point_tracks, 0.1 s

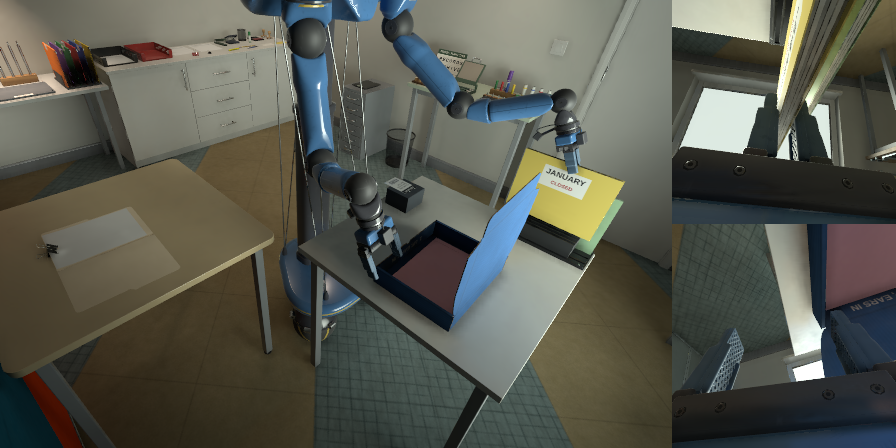R 128 101 956, 32 82 47, 70 -54 47, 90. L 785 -182 1203, 31 92 23, 73 -39 56, 16. Base. Camera 856, 5 -80 -60
0: (371.6, 224.0, 0.900)
1: (370.3, 274.2, 0.931)
2: (396.9, 249.6, 0.982)
10: (567.1, 132.2, 1.175)
11: (575.1, 166.2, 1.213)
12: (571.0, 169.5, 1.192)
base: (0.000, 0.000, 0.000)

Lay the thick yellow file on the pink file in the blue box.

0: (371.3, 223.6, 0.900)
1: (370.0, 273.8, 0.931)
2: (396.7, 249.2, 0.982)
10: (550.0, 126.6, 1.184)
11: (557.8, 161.5, 1.213)
12: (554.8, 163.2, 1.203)
